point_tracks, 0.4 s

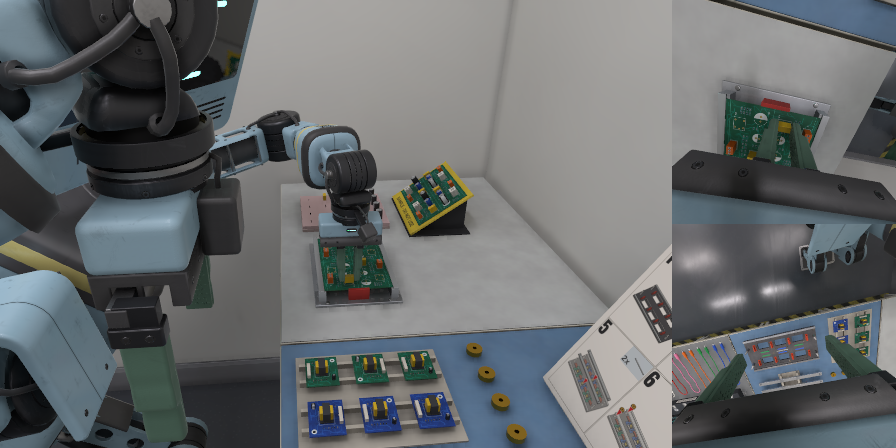R -100 81 325, 0 89 47, -10 -46 88, 110. L 25 94 937, 0 89 46, -100 4 -8, 17. Base. Camera 570, 1 -88 -47
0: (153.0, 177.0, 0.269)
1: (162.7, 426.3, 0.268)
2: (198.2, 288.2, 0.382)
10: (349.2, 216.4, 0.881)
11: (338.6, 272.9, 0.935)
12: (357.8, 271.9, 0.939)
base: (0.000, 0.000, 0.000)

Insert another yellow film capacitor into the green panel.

0: (153.2, 177.0, 0.269)
1: (162.8, 426.2, 0.268)
2: (198.4, 288.1, 0.382)
10: (348.0, 216.9, 0.882)
11: (339.6, 273.2, 0.937)
12: (354.9, 272.3, 0.939)
